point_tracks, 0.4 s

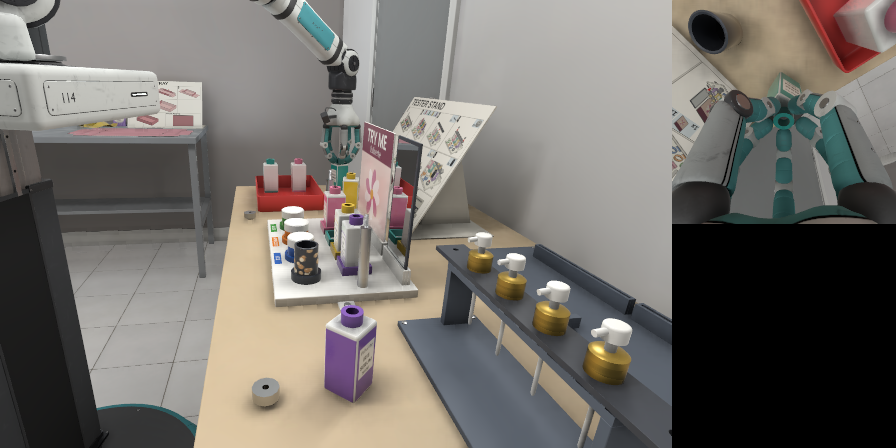R 11 -189 1159, -3 94 33, -17 -33 93, 26, tips 0 -20 147, 20 -6 147, 13 17 147, -13 17 147, -20 -6 147. Base. Camera 299, 3 -94 -33
0: (340.4, 113.5, 1.119)
1: (340.4, 158.3, 1.138)
2: (337.4, 155.4, 1.180)
3: (0.000, -0.020, 0.147)
4: (0.020, -0.006, 0.147)
5: (0.013, 0.017, 0.147)
6: (-0.013, 0.017, 0.147)
7: (-0.020, -0.006, 0.147)
base: (0.000, 0.000, 0.000)

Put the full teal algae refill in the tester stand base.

0: (340.4, 113.6, 1.119)
1: (339.7, 157.6, 1.148)
2: (338.2, 156.2, 1.170)
3: (0.000, -0.015, 0.146)
4: (0.014, -0.004, 0.147)
5: (0.008, 0.011, 0.146)
6: (-0.009, 0.012, 0.146)
7: (-0.014, -0.005, 0.147)
